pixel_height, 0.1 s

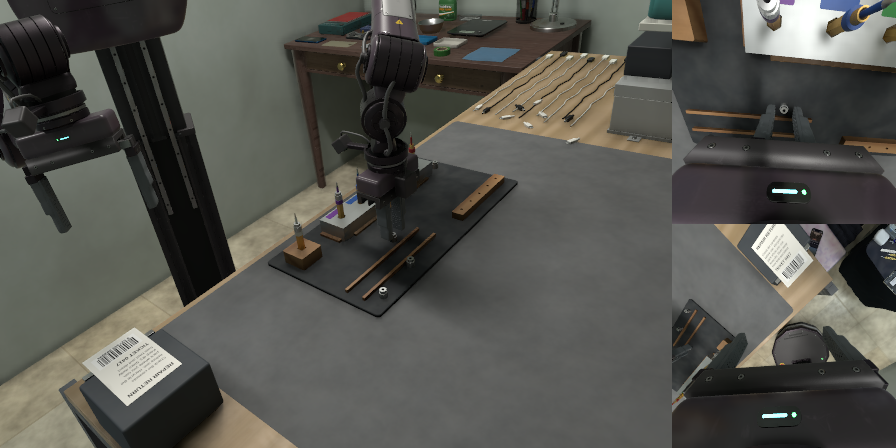R -348 319 594, 12 99 -13, -98 10 -15, 110. L 32 506 758, 0 100 0, 66 0 75, 25. Base. Camera 539, -7 54 84, 99 13 0

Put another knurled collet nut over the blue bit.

R106209220 L392231024500500500500 B500500500
